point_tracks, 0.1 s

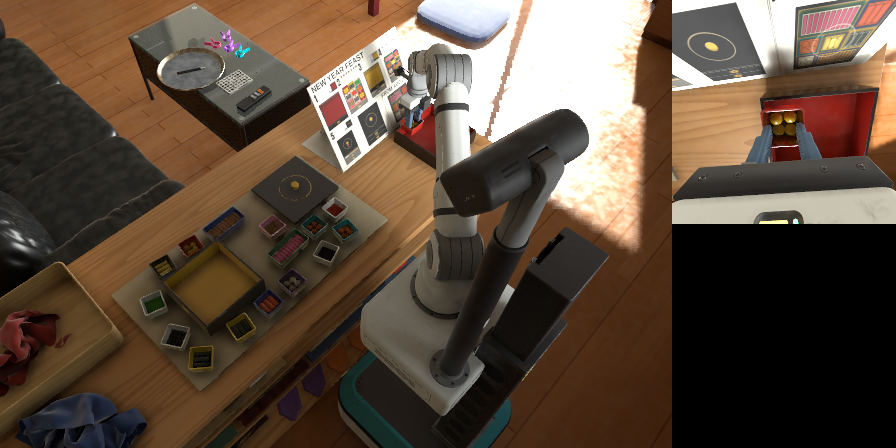R 251 -337 1736, 0 58 81, 71 -58 41, 34. Base. Camera 1308, 0 -59 -81
0: (416.4, 90.5, 1.638)
1: (406.6, 123.6, 1.725)
2: (417.4, 115.3, 1.747)
base: (0.000, 0.000, 0.000)

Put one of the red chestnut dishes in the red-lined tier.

0: (415.7, 95.2, 1.654)
1: (405.3, 127.9, 1.740)
2: (416.7, 119.0, 1.764)
